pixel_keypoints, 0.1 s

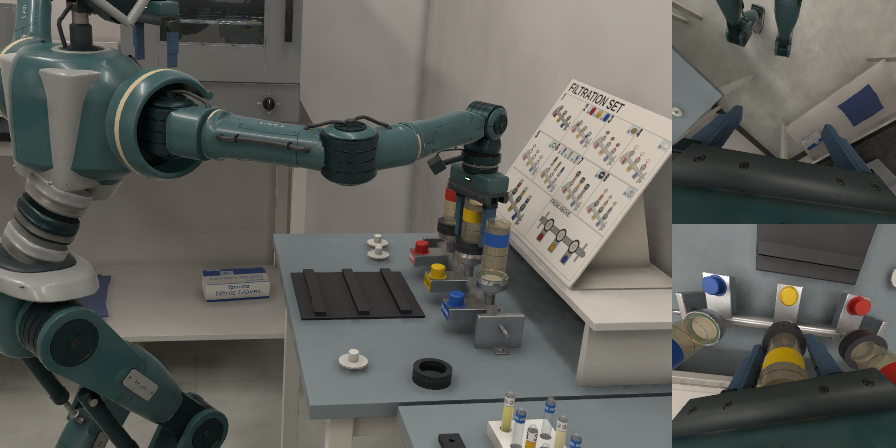R 247 19 1485, -5 94 33, -49 -31 82, 58. L -388 -358 1771, -5 94 33, -72 -27 64, 110. Base. Camera 1391, 5 -94 -33

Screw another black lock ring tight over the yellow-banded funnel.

R642420501647525502622507499 B500500500
